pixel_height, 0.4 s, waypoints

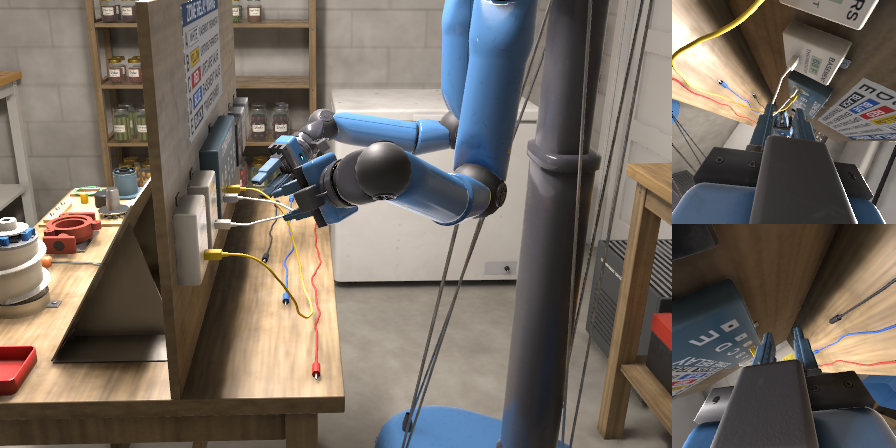R -154 457 1450, -57 45 -68, 41 88 24, 29. L -72 356 1047, -61 43 66, -41 -89 20, 29. Base. Camera 601, 0 35 94, 100 -1 0

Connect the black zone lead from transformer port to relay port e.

R265188111529526471500 L317199213472484463500
